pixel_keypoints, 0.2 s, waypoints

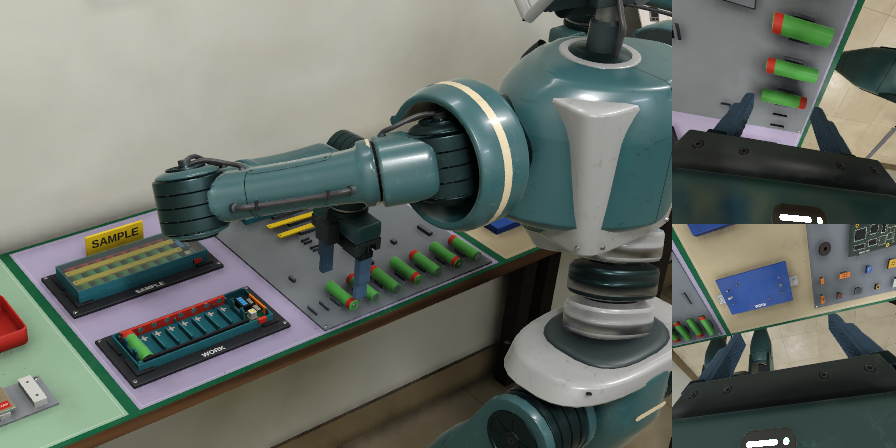R 405 -226 1793, -4 86 52, 80 -28 52, 110. L 10 81 1591, -5 86 51, 60 44 -67, 75. Base. Camera 934, 5 -86 -52

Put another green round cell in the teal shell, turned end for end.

R744204500 L510489505524612505487568505 B500500500
